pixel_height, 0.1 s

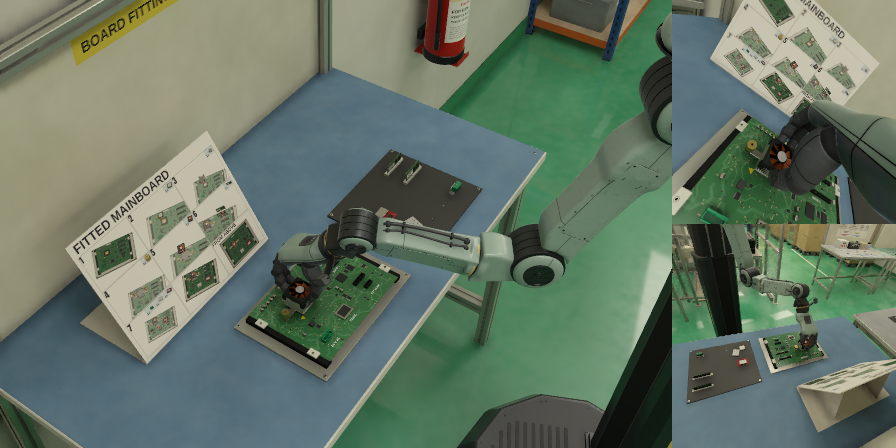R -68 1314 1081, -1 100 -1, -83 -1 55, 44, tips 19 24 148, 30 87 150, 8 87 149, -13 52 68. Camera 1387, 0 72 70, 100 -1 0

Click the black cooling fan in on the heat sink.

R299291059500500500485t502527493i499486497m500487496r500500500
